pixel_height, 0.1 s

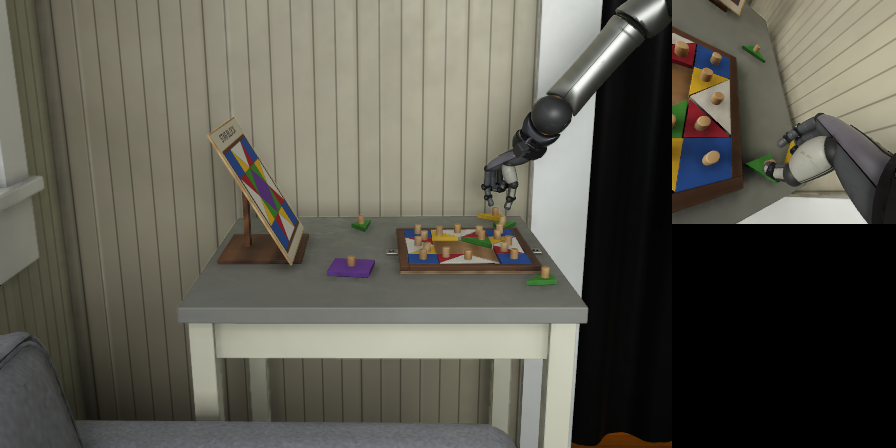R 310 348 1401, -1 100 0, -65 0 76, 15, tips 13 20 104, 13 58 105, 5 36 62, -8 34 55. Base. Camera 406, -1 27 96, 100 2 0

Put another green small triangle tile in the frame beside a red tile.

R501206045501505500499t500500500i500500500m500501500r500500500
